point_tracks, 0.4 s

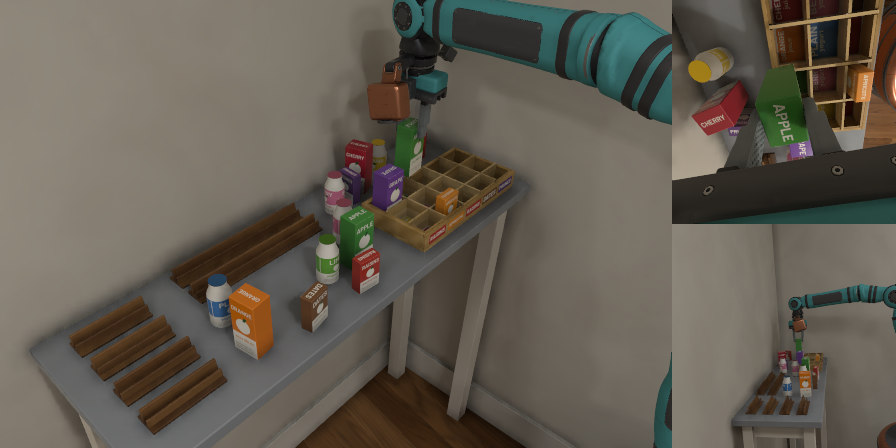R 148 -188 1153, -1 81 59, 79 36 -49, 37. Camera 685, 0 -81 -58
0: (415.7, 68.4, 1.082)
1: (397.9, 123.1, 1.167)
2: (422.7, 131.4, 1.139)

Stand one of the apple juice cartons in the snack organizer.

0: (414.5, 80.6, 1.069)
1: (397.8, 134.9, 1.155)
2: (420.3, 144.1, 1.125)
